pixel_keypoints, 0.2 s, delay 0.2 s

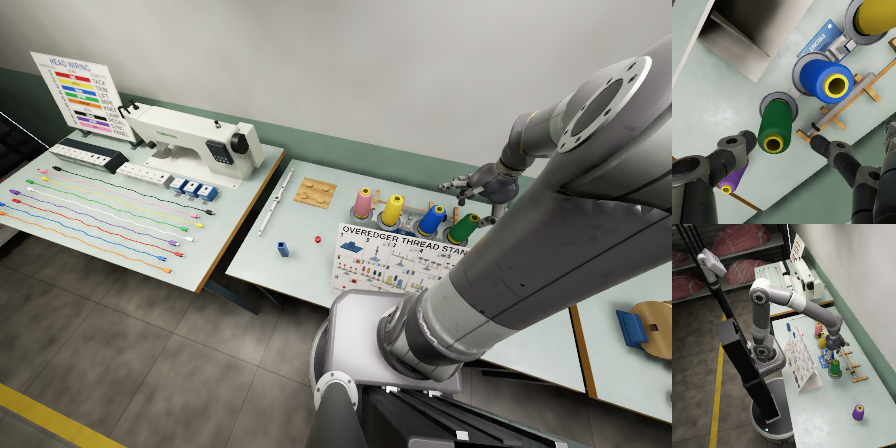R 420 -40 692, 5 50 86, -38 -79 48, 62, tips 0 -44 176, 30 115 165, 0 41 178, -30 117 163. Base. Camera 1567, 0 -51 -86

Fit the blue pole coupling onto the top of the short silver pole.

R620419480613479478595444486t500500500i500511491m500501500r500506494 B500500500
